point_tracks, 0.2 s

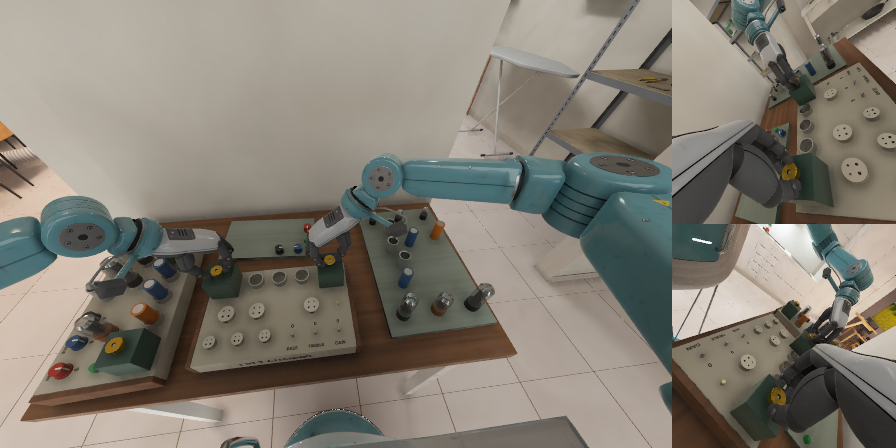R -15 77 507, 1 69 73, -97 17 -15, 18, tips 14 29 124, 21 63 125, 4 60 125. L -258 98 489, 0 68 73, -79 45 -42, 18, tips 15 -30 123, 22 -64 126, 4 -61 125. Base. Head -6 47. Camera 550, 0 -69 -73
0: (326.3, 220.2, 0.420)
1: (336.6, 256.2, 0.510)
2: (320.1, 259.4, 0.505)
3: (0.014, 0.029, 0.124)
4: (0.021, 0.063, 0.125)
5: (0.004, 0.060, 0.125)
10: (188.7, 232.0, 0.401)
11: (205.6, 273.5, 0.481)
12: (223.4, 264.1, 0.497)
13: (0.015, -0.030, 0.123)
14: (0.022, -0.064, 0.126)
15: (0.004, -0.061, 0.125)
base: (0.000, 0.000, 0.000)
head: (-0.108, 0.812)

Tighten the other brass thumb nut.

0: (327.3, 220.0, 0.419)
1: (333.9, 258.0, 0.506)
2: (323.7, 257.0, 0.508)
3: (0.017, 0.043, 0.120)
4: (0.020, 0.053, 0.122)
5: (0.005, 0.054, 0.123)
10: (188.3, 231.6, 0.401)
11: (208.8, 269.9, 0.486)
12: (220.1, 267.1, 0.491)
13: (0.016, -0.042, 0.120)
14: (0.021, -0.051, 0.122)
15: (0.004, -0.057, 0.123)
